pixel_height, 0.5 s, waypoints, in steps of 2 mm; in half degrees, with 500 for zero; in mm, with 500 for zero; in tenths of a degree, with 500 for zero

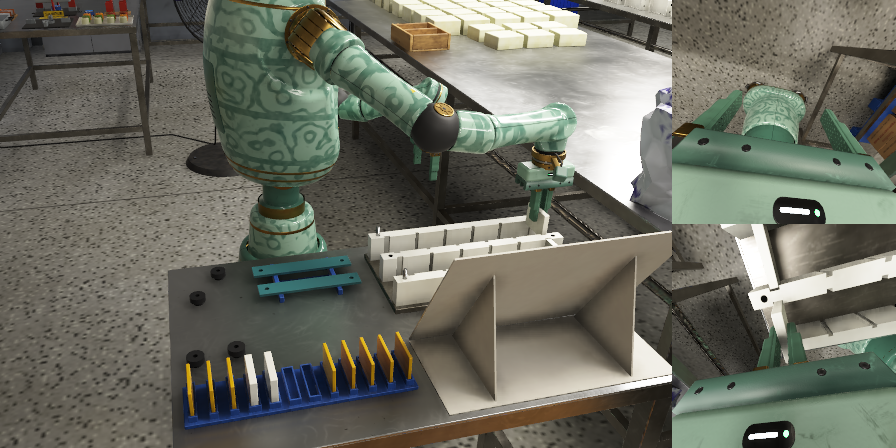R 448 645 1257, 0 100 -1, -97 0 -23, 11. L 253 709 1664, 0 100 0, 25 0 -97, 110. Base. Camera 1545, 0 47 88, 100 -1 0

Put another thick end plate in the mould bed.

R534229430500500500489
